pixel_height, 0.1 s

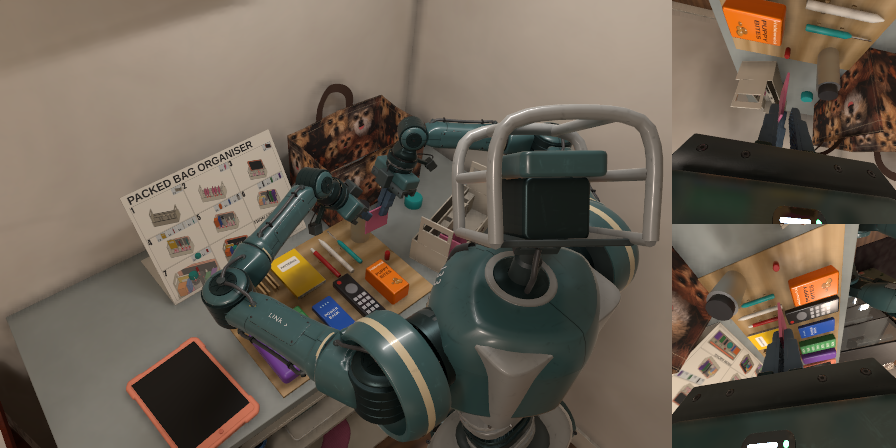R 117 891 920, -26 95 -17, 56 1 -83, 3. L 70 874 891, 53 76 37, -57 0 82, 16. Base. Camera 1102, 0 72 70, 100 -1 0

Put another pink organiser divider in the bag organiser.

R383207213500503500497 L349217227500482500500 B500500500
